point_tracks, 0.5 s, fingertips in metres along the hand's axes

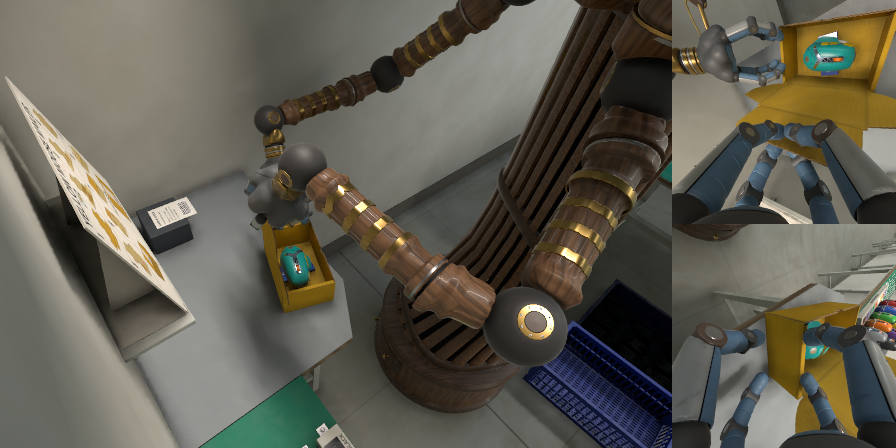R -133 -11 1244, 18 97 13, -46 20 -86, 76, tips 0 -48 179, 48 0 179, 0 48 179, -47 0 179. L -156 -29 986, -36 24 90, 78 61 15, 5, tips 0 12 178, 10 0 178, -2 -13 178, -12 -1 178. Base. Camera 1808, 6 -66 -75
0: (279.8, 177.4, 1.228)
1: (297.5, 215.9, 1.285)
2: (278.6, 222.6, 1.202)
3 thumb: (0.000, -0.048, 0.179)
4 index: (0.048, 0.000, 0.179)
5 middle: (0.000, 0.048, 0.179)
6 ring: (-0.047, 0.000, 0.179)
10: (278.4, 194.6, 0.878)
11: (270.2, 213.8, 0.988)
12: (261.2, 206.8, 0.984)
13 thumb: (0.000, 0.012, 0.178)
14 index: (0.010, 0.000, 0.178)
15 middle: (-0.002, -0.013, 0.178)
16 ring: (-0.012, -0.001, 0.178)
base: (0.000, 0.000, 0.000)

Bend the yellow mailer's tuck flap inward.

0: (280.0, 178.9, 1.231)
1: (296.1, 217.4, 1.284)
2: (280.3, 223.5, 1.215)
4 index: (0.040, -0.008, 0.177)
5 middle: (-0.006, 0.044, 0.178)
6 ring: (-0.048, 0.000, 0.179)
10: (292.2, 193.9, 0.889)
11: (273.7, 212.9, 0.992)
12: (267.4, 206.6, 0.988)
13 thumb: (0.000, -0.002, 0.170)
14 index: (-0.012, 0.000, 0.164)
15 middle: (0.000, 0.007, 0.166)
16 ring: (0.009, 0.000, 0.164)
